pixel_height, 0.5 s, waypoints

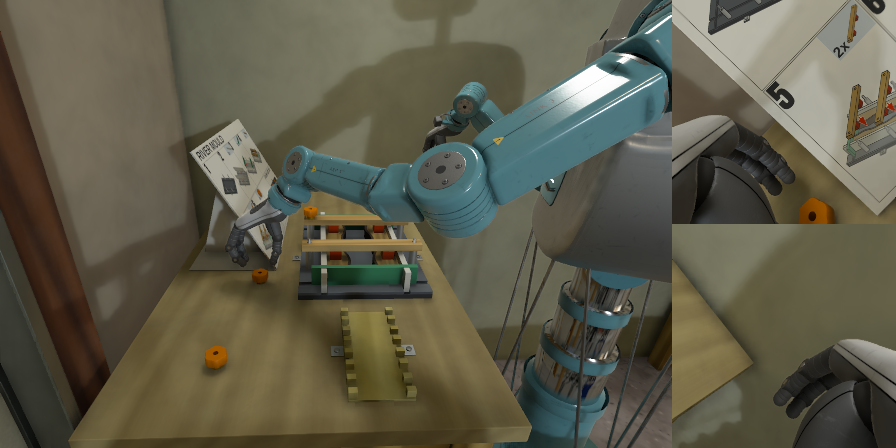R 299 283 1071, 0 100 1, -26 -1 96, 47, tips 15 15 124, 21 78 125, 4 78 126. L -151 374 649, 0 100 0, 100 0 -5, 44, tips 15 -18 125, 21 -76 126, 4 -76 125. Base. Camera 431, 1 41 91, 100 -2 0

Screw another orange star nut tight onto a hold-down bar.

R433163148500500500501t499500500i499500500m500500500 L259269029501500499493t500496500i500505500m500504500 B500500500
